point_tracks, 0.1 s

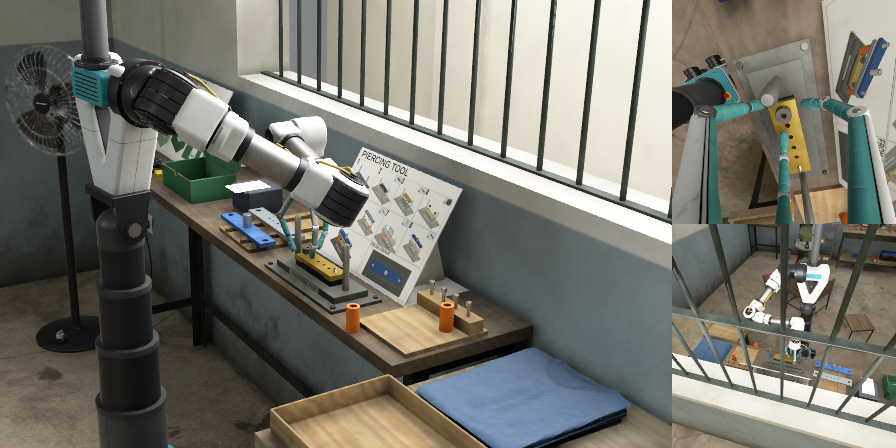R -69 61 2328, -1 94 33, 97 9 -21, 59, tips 0 -36 199, 31 18 199, -31 18 199. Base. Camera 916, 1 -94 -34
0: (307.1, 201.3, 2.289)
1: (291.5, 246.1, 2.336)
2: (322.5, 249.1, 2.319)
3: (0.000, -0.036, 0.199)
4: (0.031, 0.018, 0.199)
5: (-0.031, 0.018, 0.199)
base: (0.000, 0.000, 0.000)

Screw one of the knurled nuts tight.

0: (306.7, 201.4, 2.288)
1: (291.0, 249.1, 2.318)
2: (322.3, 246.3, 2.338)
